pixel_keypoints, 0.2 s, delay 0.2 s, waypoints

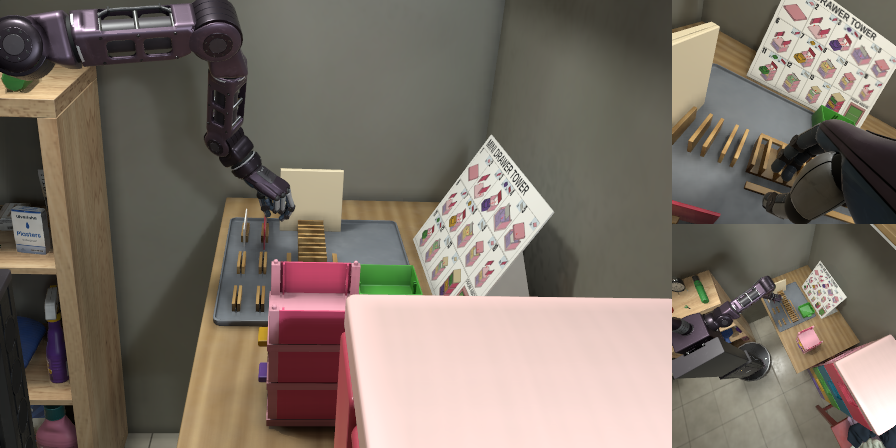R -129 -22 1557, -2 82 57, 98 13 -16, 19, tips 12 24 104, 20 55 105, 5 55 105, -8 34 55, -18 33 50. Base. Camera 1525, 5 -91 -42

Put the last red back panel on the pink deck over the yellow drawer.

R422400558419466558440463563t500500500i499501500m500501500r500500500l500500500
